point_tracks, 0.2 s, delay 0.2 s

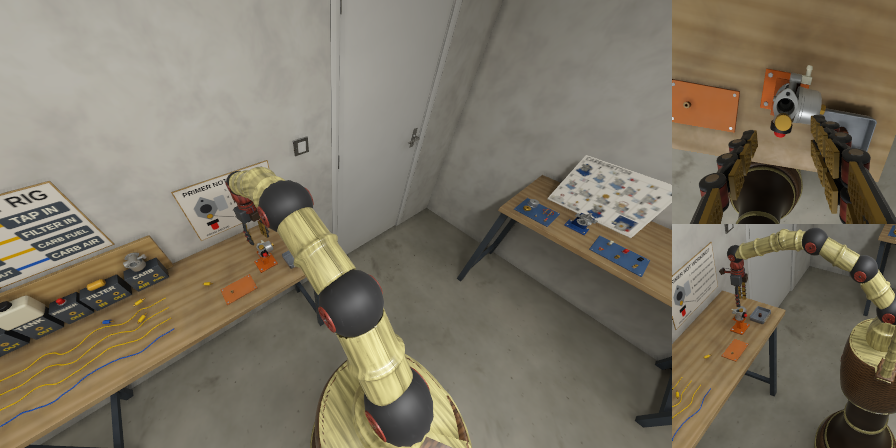R -335 53 1018, 0 70 71, 65 -54 53, 54. Base. Camera 1841, 0 -70 -71
0: (249.7, 215.1, 0.933)
1: (249.5, 240.4, 0.999)
2: (263.8, 230.5, 1.038)
base: (0.000, 0.000, 0.000)

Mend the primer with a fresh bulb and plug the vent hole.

0: (248.0, 209.8, 0.914)
1: (247.4, 236.4, 0.978)
2: (263.1, 225.8, 1.021)
